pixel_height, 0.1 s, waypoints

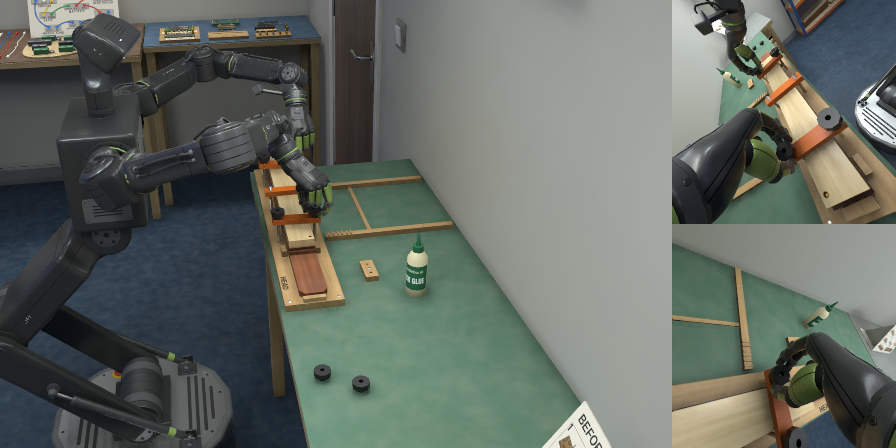R -55 815 1542, 0 100 -1, 90 0 -44, 25, tips 15 26 125, 24 66 125, 6 65 125, -10 40 65, -21 39 59. L -118 815 1858, 0 100 0, -16 0 99, 24, tips 15 -27 124, 24 -65 126, 6 -67 125, -10 -41 65, -21 -39 59. Base. Camera 916, 0 48 87, 100 0 0

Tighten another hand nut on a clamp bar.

R313208101500500500484t503530489i498489496m499489495r500500498l500500498 L293155101500500500484t503471490i498514495m499513495r500500498l500500498 B500501500
